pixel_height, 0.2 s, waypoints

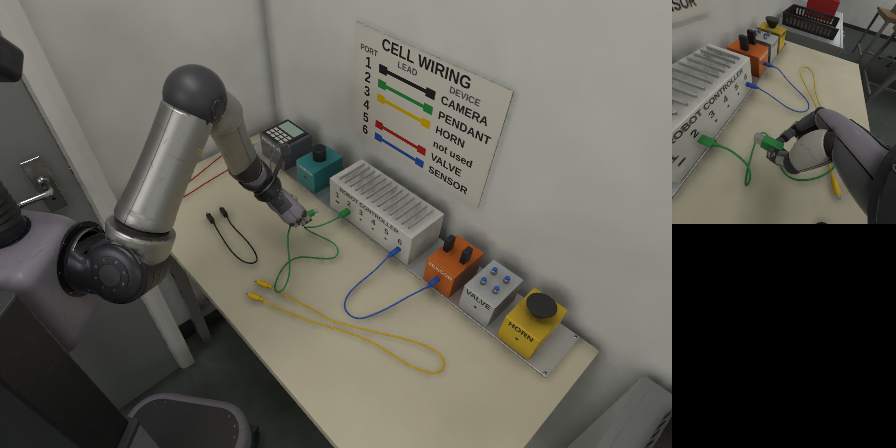R -76 770 759, 32 82 47, 55 24 -80, 2, tips 14 28 104, 13 48 105, 6 38 53, -8 37 46. Base. Camera 905, 0 72 69, 100 1 0

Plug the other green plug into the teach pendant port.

R288199130525497518498t501514495i503485494r500500500 B500500500
